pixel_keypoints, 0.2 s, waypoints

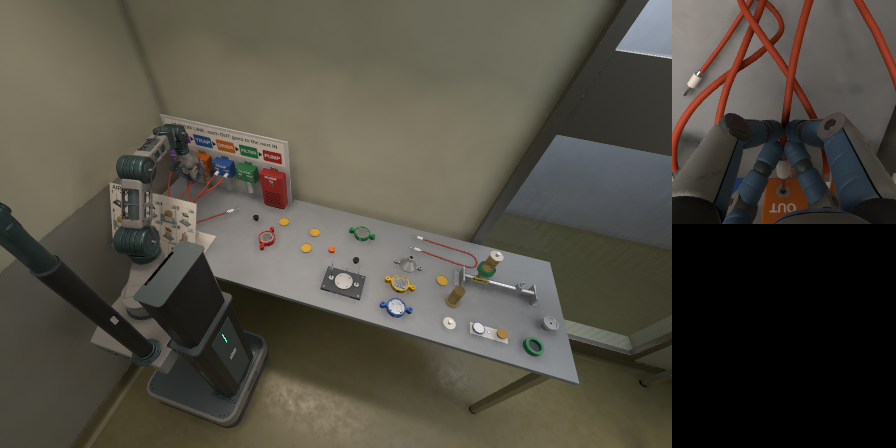R -709 -235 1505, -4 61 79, -49 -70 52, 9, tips 0 -14 158, 15 0 157, 0 14 159, -15 0 157. Base. Camera 1183, 6 -66 -75

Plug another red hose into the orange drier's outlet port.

R351399504360428507360425501t500519489i474500484m500471481r526500484 B500500500
